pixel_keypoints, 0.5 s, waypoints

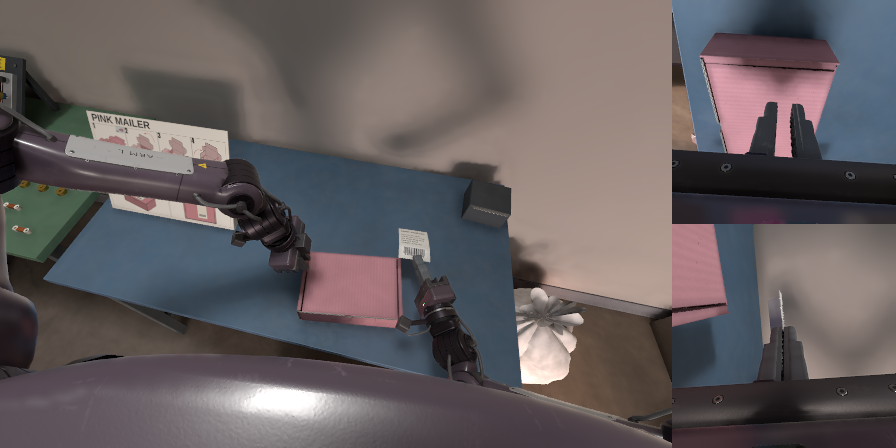R 197 90 718, -18 -77 61, 2 -63 -78, 0. L -74 88 698, 27 48 84, 8 -88 48, 12. Base. Head 7 57. Camera 1577, 0 -54 -84

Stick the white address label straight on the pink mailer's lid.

R554671455538595460539590459 L482518528499542524498560524 B500500500 E501500
